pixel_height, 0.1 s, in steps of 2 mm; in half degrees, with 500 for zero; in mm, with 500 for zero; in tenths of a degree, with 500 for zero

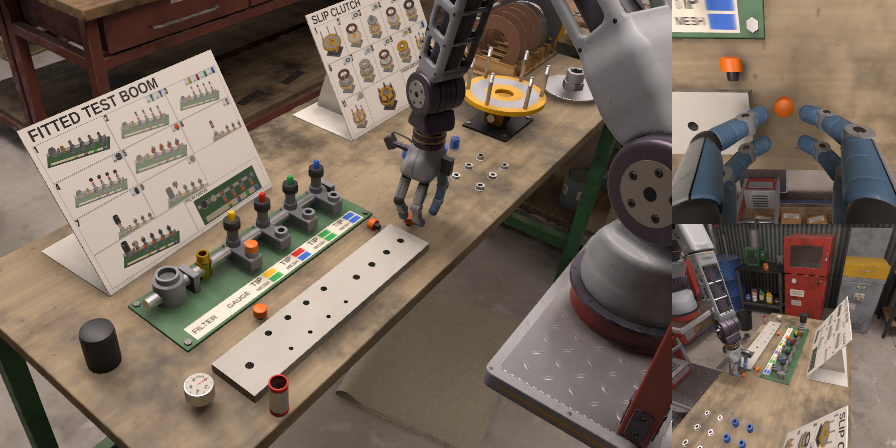R 185 732 1008, 0 100 -1, 60 1 80, 31, tips 19 -23 146, 18 23 147, -18 23 147, -18 -23 146. Base. Camera 1576, 2 61 79, 100 -3 0

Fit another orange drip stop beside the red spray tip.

R417216414500500500498t500501500i500498500m500498500r500501500 B500500500
